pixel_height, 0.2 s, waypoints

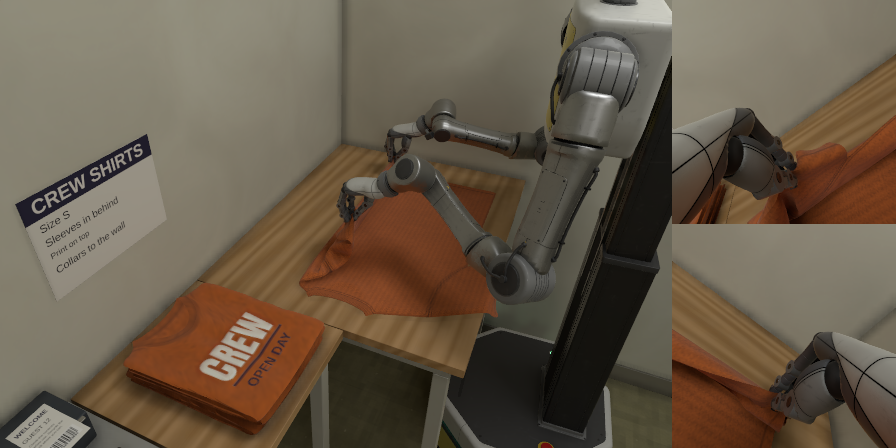R 192 780 1541, -20 98 9, -88 -22 42, 0, tips 17 41 135, 26 55 136, 7 52 135, -11 51 132. L 39 727 1110, -25 96 12, 87 28 -41, 0, tips 17 -40 135, 26 -53 135, 7 -53 136, -11 -52 132. Base. Camera 854, 0 56 83, 100 0 0

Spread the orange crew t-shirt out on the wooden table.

R393157072503500507501t506544475i492474487m499487492r500500500 L354215123505500509500t507454475i491525486m498516491r500500500
